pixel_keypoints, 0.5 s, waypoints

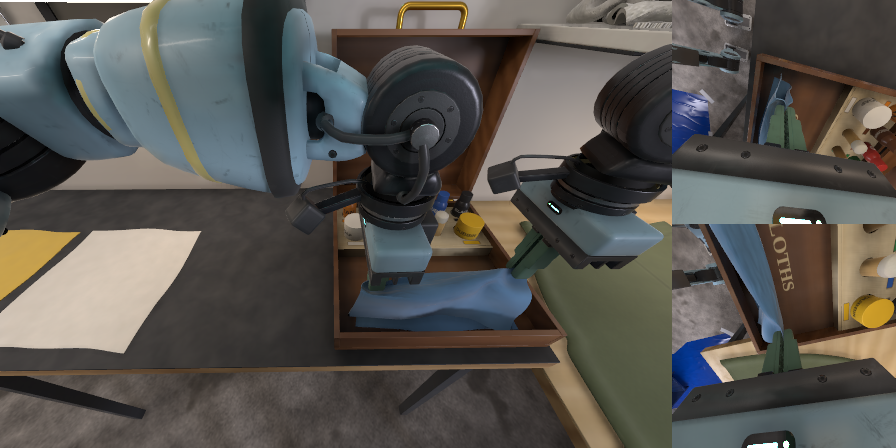R 256 60 311, 1 73 69, 0 -69 73, 2. L 54 73 300, 1 73 68, -3 -68 73, 3. Base. Head 0 43. Camera 362, 0 -73 -68

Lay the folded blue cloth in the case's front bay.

R705460687661557649656543633 L543463706532544655535566653 E500500
